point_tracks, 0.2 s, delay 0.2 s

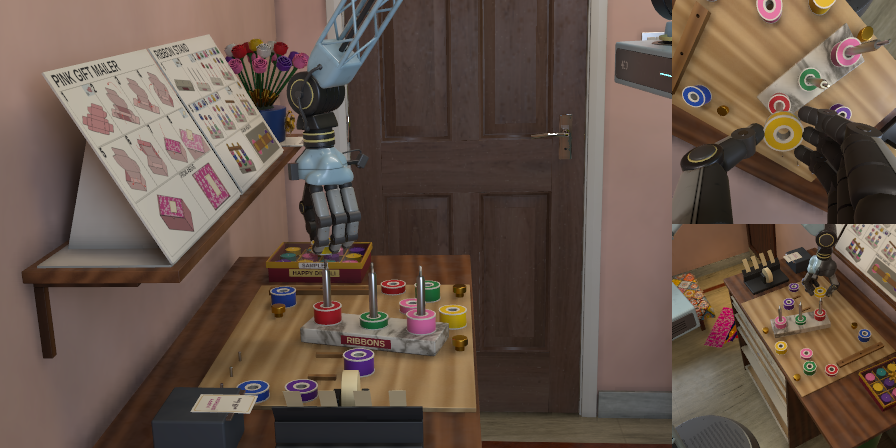R -20 26 1775, 6 97 22, 46 17 -87, 50, tips 0 -38 176, 30 27 177, 0 35 179, -30 27 177. Camera 680, -4 -97 -25
0: (320.4, 174.8, 1.748)
1: (316.3, 233.5, 1.805)
2: (332.7, 240.2, 1.745)
3: (0.000, -0.038, 0.176)
4: (0.030, 0.027, 0.177)
5: (0.000, 0.035, 0.179)
6: (-0.030, 0.027, 0.177)

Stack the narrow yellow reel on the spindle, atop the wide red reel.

0: (320.0, 178.1, 1.754)
1: (317.8, 237.0, 1.805)
2: (330.6, 242.4, 1.758)
3: (0.000, -0.035, 0.175)
5: (0.000, 0.027, 0.177)
